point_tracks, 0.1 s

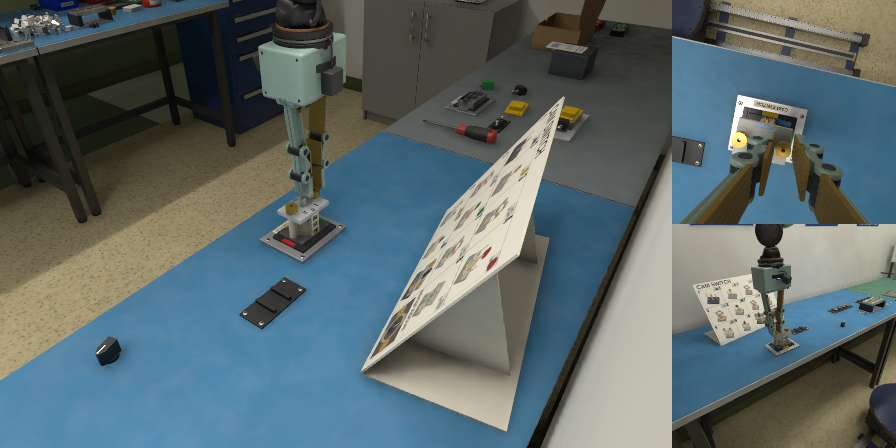R -46 -80 862, 1 80 60, 54 -50 67, 24. Base. Camera 553, -1 -81 -59
0: (305.8, 114.5, 0.791)
1: (301.5, 183.6, 0.848)
2: (315.9, 172.5, 0.877)
base: (0.000, 0.000, 0.000)

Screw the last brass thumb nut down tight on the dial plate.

0: (306.0, 115.9, 0.792)
1: (302.9, 183.7, 0.851)
2: (314.7, 174.7, 0.876)
